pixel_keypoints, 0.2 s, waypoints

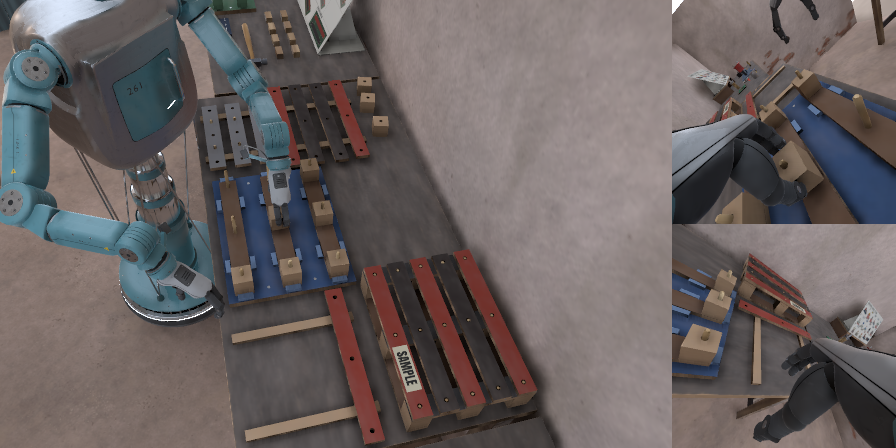R -311 181 1244, -5 62 78, 93 30 -19, 82, tips 15 -2 125, 21 95 126, 4 95 126. L -158 -27 1502, -5 62 78, -25 -77 59, 45, tips 15 -15 124, 21 -74 126, 4 -75 125. Base. Camera 1245, 5 -62 -78

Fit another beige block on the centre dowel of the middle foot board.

R357573500344604500385628499t500500500i500500500m500500500 L441446509441479505445499511t501481497i499510498m500506498 B500500500
